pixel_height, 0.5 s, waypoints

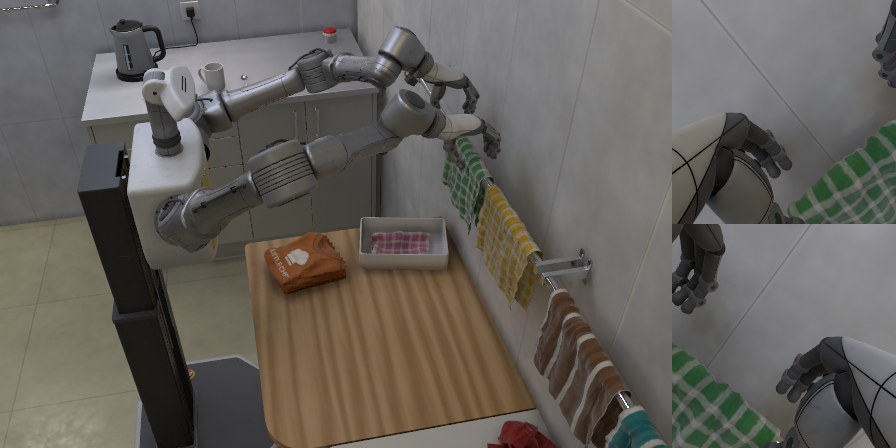R 292 841 1262, 36 93 7, 90 -37 25, 52, tips 13 17 134, 25 85 135, 6 84 135, -11 86 132. L 272 837 1445, 17 99 4, -98 17 -9, 51, tips 13 -17 134, 25 -84 135, 6 -85 135, -11 -85 132. Base. Camera 1400, -2 63 77, 100 3 0

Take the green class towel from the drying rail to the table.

R479173507500500503501t500500500i500500500m500500500r500500500 L455133507499501503501t500500500i500500500m500500500r500500500 B500500500
